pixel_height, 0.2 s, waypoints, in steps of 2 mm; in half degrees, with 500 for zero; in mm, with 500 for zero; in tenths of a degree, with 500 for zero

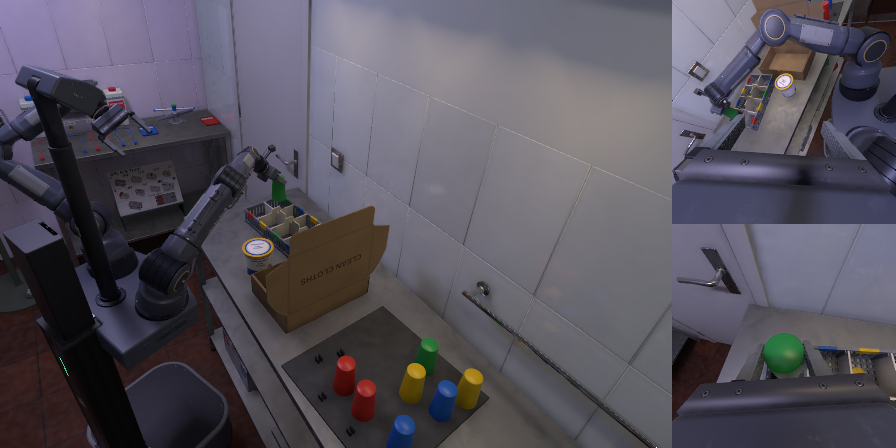R -199 896 1621, 46 71 53, 76 0 -65, 53. L -642 612 1322, 74 66 -15, -51 40 -76, 110. Base. Camera 1982, 3 57 82, 100 -6 0

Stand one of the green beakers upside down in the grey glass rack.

R278190513500500500497 L134140685500500500500 B500500500
